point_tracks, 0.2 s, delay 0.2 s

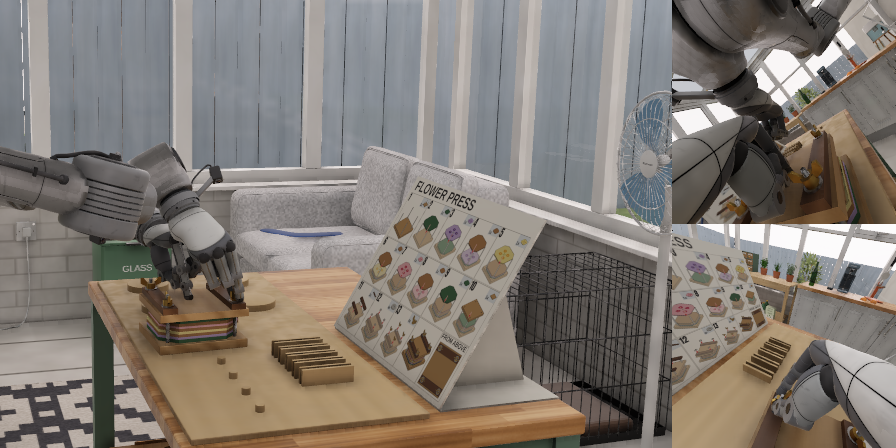R -162 108 1687, 32 89 33, 43 18 -89, 1, tips 16 37 134, 18 60 136, 7 49 68, -11 47 60. L -239 112 1729, 37 89 -27, -55 44 71, 0, tips 23 -48 87, 20 -48 133, 6 -47 81, -10 -43 72. Base. Camera 526, 3 -98 -19
0: (207.2, 223.9, 1.647)
1: (231.7, 289.1, 1.696)
2: (236.2, 292.1, 1.677)
3: (0.016, 0.037, 0.134)
4: (0.018, 0.060, 0.136)
5: (0.007, 0.049, 0.068)
6: (-0.011, 0.047, 0.060)
10: (165.0, 226.2, 1.761)
11: (186.1, 293.8, 1.736)
12: (191.6, 289.0, 1.722)
13: (0.023, -0.048, 0.087)
14: (0.020, -0.048, 0.133)
15: (0.006, -0.047, 0.081)
16: (-0.010, -0.043, 0.072)
base: (0.000, 0.000, 0.000)

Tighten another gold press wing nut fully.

0: (206.7, 224.5, 1.649)
1: (231.0, 289.6, 1.698)
2: (235.5, 292.8, 1.679)
3: (0.016, 0.036, 0.134)
4: (0.018, 0.061, 0.136)
5: (0.007, 0.048, 0.068)
6: (-0.011, 0.046, 0.061)
10: (165.2, 232.8, 1.763)
11: (185.8, 300.8, 1.738)
12: (191.3, 296.1, 1.724)
13: (0.022, -0.048, 0.086)
14: (0.021, -0.039, 0.128)
16: (-0.011, -0.044, 0.072)
